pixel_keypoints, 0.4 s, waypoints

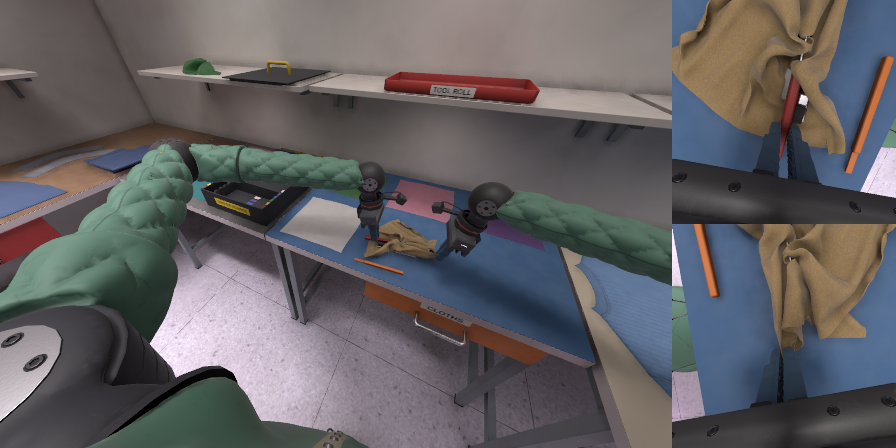R 303 91 654, -23 68 69, 33 -62 72, 2. L 128 39 733, 18 79 59, -36 61 -71, 10. Base. Camera 1300, 0 -76 -66

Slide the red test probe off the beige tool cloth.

R628504500602547505602543495 L531469504534518509535512499 B500500500
